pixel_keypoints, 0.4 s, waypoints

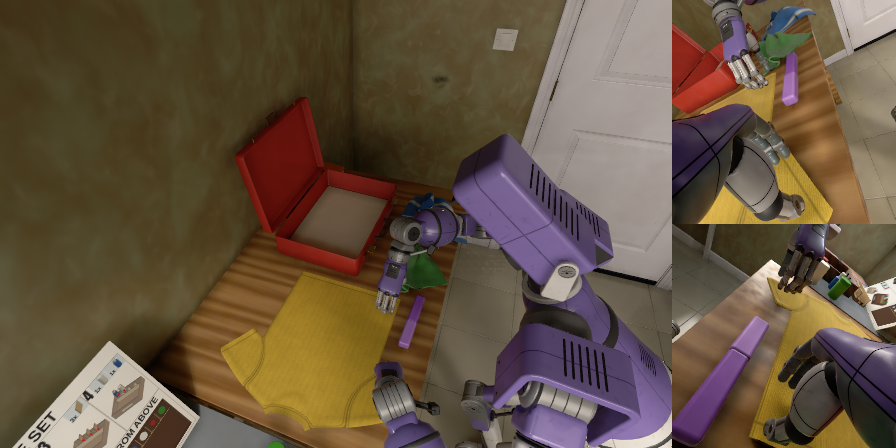R 169 231 1186, 3 74 67, -45 61 -65, 45, tips 15 17 124, 21 77 125, 4 77 126, -12 77 122. L 136 412 980, 3 73 68, -3 68 -73, 45, tips 15 -17 124, 21 -77 125, 4 -77 126, -12 -77 122. Base. Camera 1009, -3 -74 -67

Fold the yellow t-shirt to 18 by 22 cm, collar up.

R557582507559606509550634504t500500500i500501500m500500500r500500500 L556716499553775496551730501t500500500i500499500m500500500r500500500
